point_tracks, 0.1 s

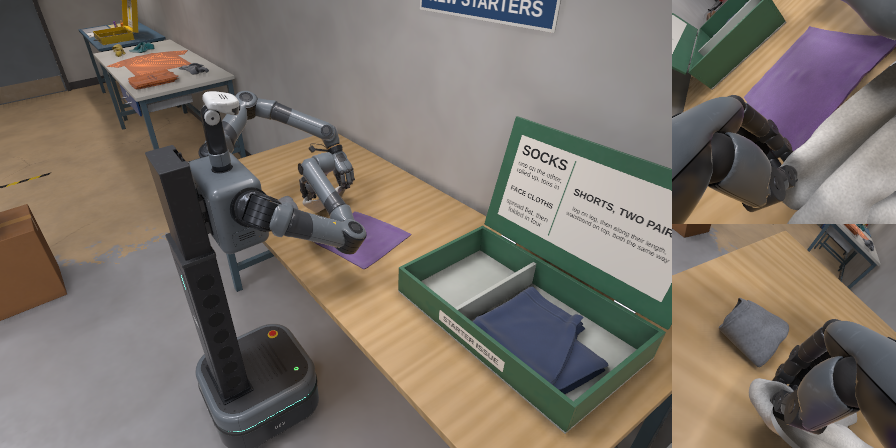R -108 -103 1906, 5 83 56, -57 -43 70, 0, tips 17 44 121, 25 58 125, 6 58 125, -13 51 121. L 24 -163 1970, 6 82 57, -54 -45 71, 0, tips 19 -45 120, 25 -61 125, 6 -61 125, -13 -53 121. Base. Camera 1076, -6 -83 -56
0: (305.7, 171.3, 1.839)
1: (309.6, 198.5, 1.899)
2: (307.0, 196.6, 1.913)
3: (0.017, 0.044, 0.121)
4: (0.025, 0.058, 0.125)
5: (0.006, 0.058, 0.125)
6: (-0.013, 0.051, 0.121)
10: (339.2, 158.5, 1.902)
11: (339.5, 183.3, 1.978)
12: (342.1, 185.1, 1.963)
13: (0.019, -0.045, 0.120)
14: (0.025, -0.061, 0.125)
15: (0.006, -0.061, 0.125)
16: (-0.013, -0.053, 0.121)
base: (0.000, 0.000, 0.000)

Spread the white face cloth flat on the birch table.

0: (307.0, 167.6, 1.836)
1: (310.9, 195.0, 1.896)
2: (308.2, 193.1, 1.910)
3: (0.023, 0.076, 0.102)
4: (0.023, 0.034, 0.113)
5: (0.006, 0.045, 0.118)
6: (-0.013, 0.052, 0.121)
10: (341.1, 154.6, 1.902)
11: (341.3, 179.5, 1.977)
12: (344.0, 181.3, 1.963)
13: (0.022, -0.073, 0.104)
14: (0.023, -0.035, 0.113)
15: (0.006, -0.046, 0.118)
